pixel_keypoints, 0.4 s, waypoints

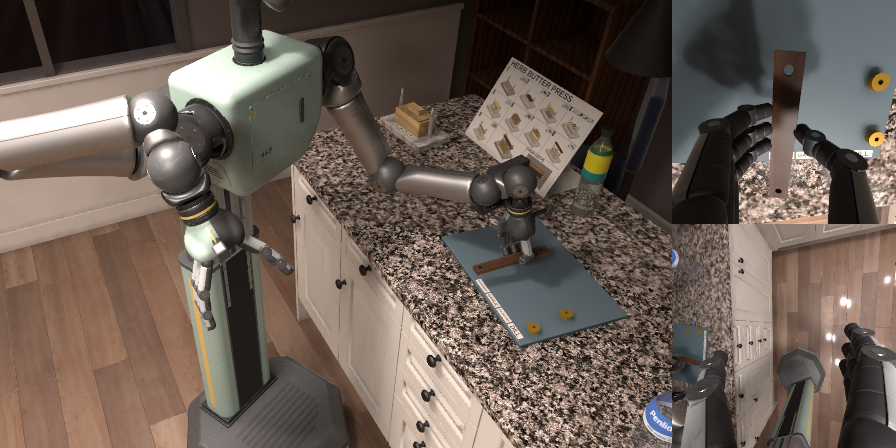R -146 107 1029, 38 82 43, -84 50 -22, 126, tips 0 -75 145, 23 74 147, 0 74 147, -23 74 147. L 466 78 1634, 17 75 64, 25 59 -77, 23, tips 0 20 144, 23 -20 146, 0 -20 146, -23 -20 146. Base. Camera 1187, 1 -77 -63

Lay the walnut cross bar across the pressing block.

R375507500448564500370635500i500500500m500500500 L632442557643496556638487549t500483493i500511497m500510497r500511497 B500500500
